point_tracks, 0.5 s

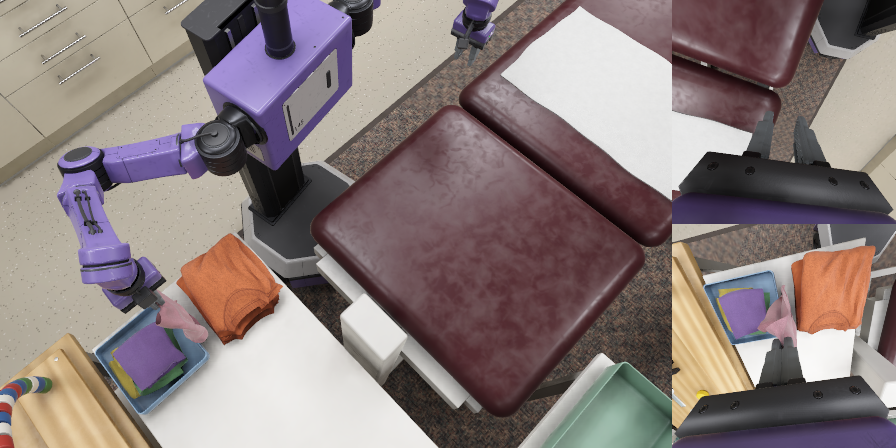R -370 156 1025, 7 44 90, 73 -63 25, 4. L 352 -456 1362, 4 39 92, -80 -54 27, 30. Base. Camera 2024, -4 -40 -92
0: (128.2, 279.5, 0.917)
1: (149.1, 303.2, 1.022)
2: (158.7, 295.4, 1.028)
10: (473.8, 21.7, 1.252)
11: (456.3, 51.3, 1.369)
12: (472.4, 59.6, 1.355)
base: (0.000, 0.000, 0.000)

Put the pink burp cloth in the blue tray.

0: (96.6, 310.2, 0.912)
1: (122.3, 329.7, 1.018)
2: (132.7, 321.0, 1.023)
10: (473.9, 21.7, 1.252)
11: (456.4, 51.2, 1.369)
12: (472.5, 59.6, 1.356)
